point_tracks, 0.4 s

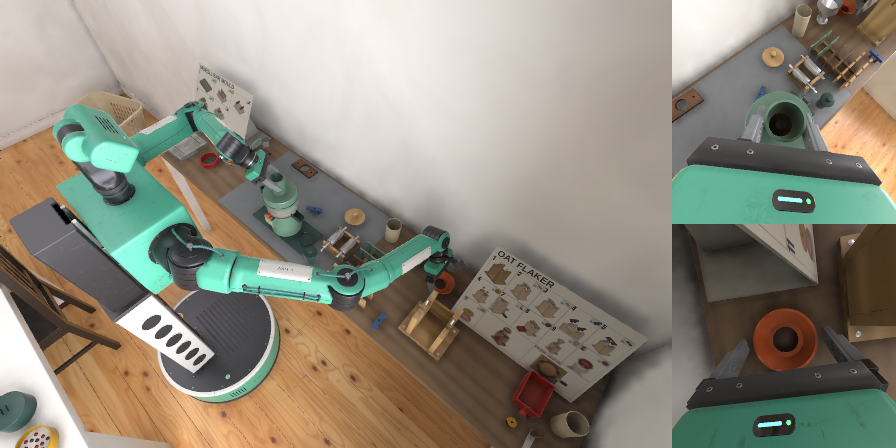R 380 202 1218, 29 74 60, -65 61 -44, 110. L -203 -148 1206, 63 49 60, -7 81 -58, 50. Base. Camera 1158, -1 -58 -81
0: (437.1, 256.3, 1.147)
1: (450.1, 267.1, 1.247)
2: (431.4, 292.0, 1.190)
10: (251.4, 161.2, 1.134)
11: (276.2, 188.7, 1.186)
12: (279.5, 174.2, 1.226)
base: (0.000, 0.000, 0.000)

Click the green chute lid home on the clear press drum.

0: (436.2, 258.9, 1.160)
1: (449.2, 269.4, 1.260)
2: (430.6, 294.2, 1.203)
10: (251.7, 161.2, 1.133)
11: (276.6, 187.7, 1.189)
12: (279.4, 175.3, 1.223)
